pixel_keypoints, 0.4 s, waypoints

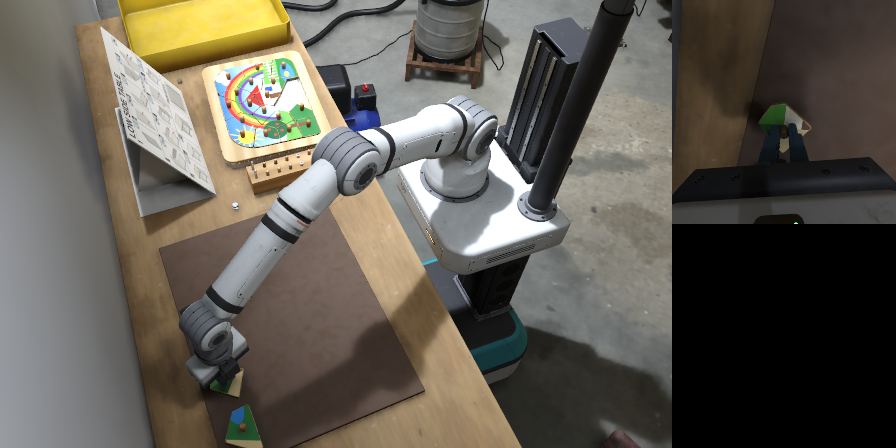R -221 307 1243, 1 60 80, 70 -58 42, 11. Base. Camera 2078, -1 -60 -80

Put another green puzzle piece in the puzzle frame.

R377659466383706470391695467 B500500500
